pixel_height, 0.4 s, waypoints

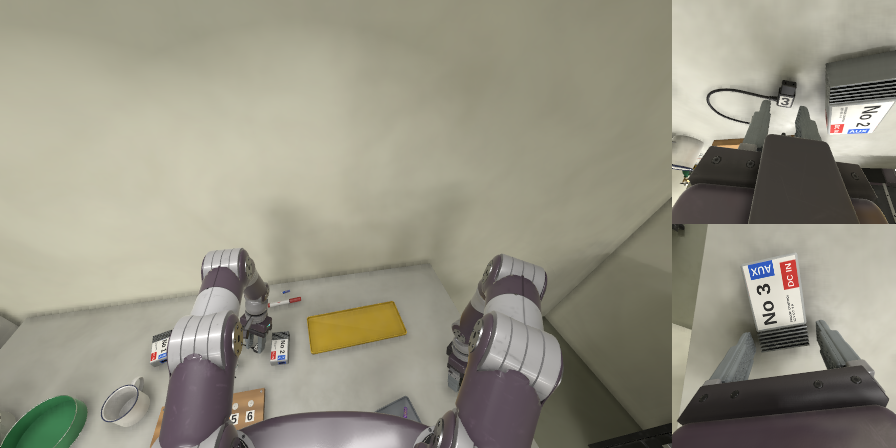R 398 879 282, 15 97 -20, -77 -1 -64, 81. L -281 878 374, -13 92 -36, 94 0 -33, 36. Base. Camera 912, 0 65 76, 100 0 0

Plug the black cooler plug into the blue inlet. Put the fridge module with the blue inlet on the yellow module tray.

R459376024500500500500 L255346025500500500500 B500500500
